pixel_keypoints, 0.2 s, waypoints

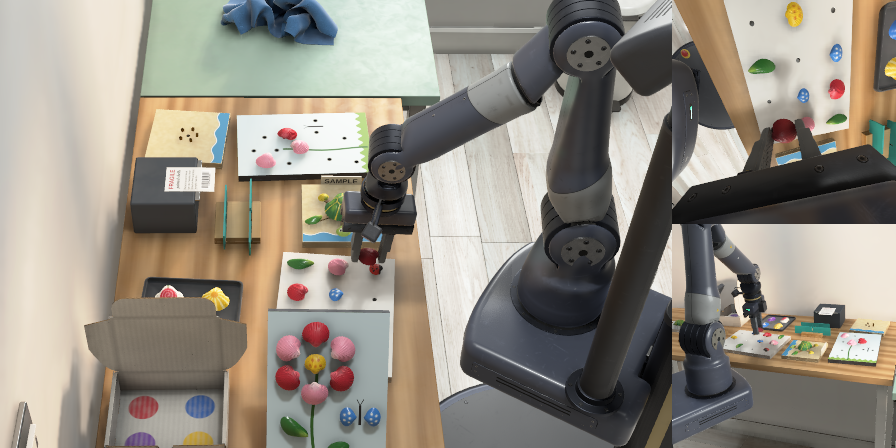R 53 48 1813, -13 68 72, -99 -4 -14, 33. Camera 2230, 4 -70 -72

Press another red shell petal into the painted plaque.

R542445504536520505511520503
